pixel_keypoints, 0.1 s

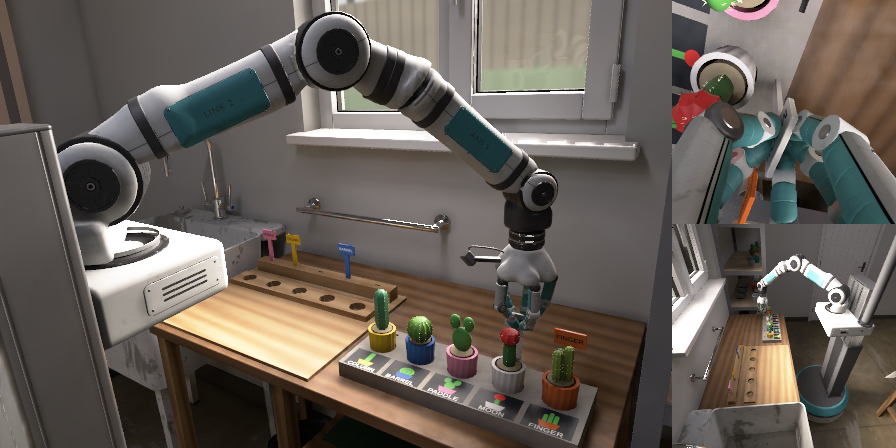R 344 176 928, 7 94 33, 94 -18 29, 5, tips 0 -15 146, 10 -4 148, 5 6 148, -6 7 149, -14 -6 145. Base. Camera 1383, -7 -95 -31

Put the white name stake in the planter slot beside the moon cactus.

R687560501679650503688646501t500510494i483506488m489486488r512484487l511506494
